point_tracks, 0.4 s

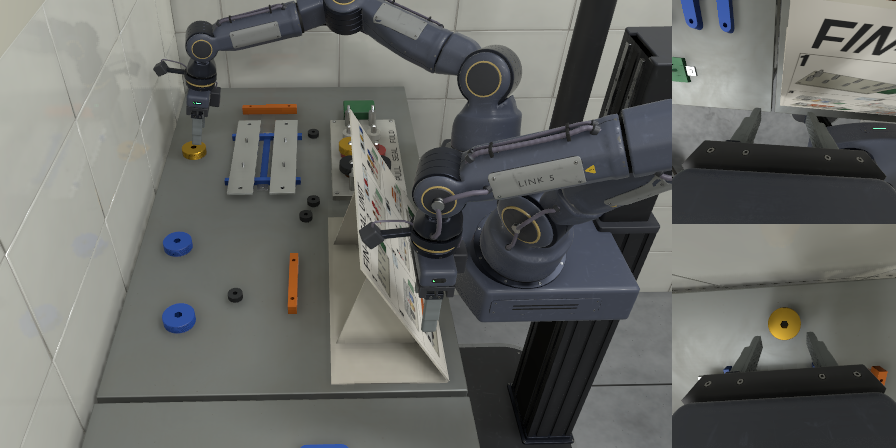R -319 -217 1531, -16 76 63, -5 -65 76, 64. L 131 117 962, 0 76 65, -3 -65 76, 65. Base. Camera 1759, 0 -76 -65
0: (199.3, 83.9, 1.455)
1: (195.6, 139.8, 1.499)
2: (199.5, 120.3, 1.563)
10: (432.8, 242.6, 0.884)
11: (420.9, 282.4, 0.994)
12: (428.6, 325.5, 0.930)
base: (0.000, 0.000, 0.000)

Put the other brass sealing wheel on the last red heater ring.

0: (194.9, 84.8, 1.456)
1: (190.4, 140.4, 1.501)
2: (195.5, 120.7, 1.564)
10: (432.8, 242.8, 0.884)
11: (421.0, 282.5, 0.994)
12: (428.7, 325.7, 0.930)
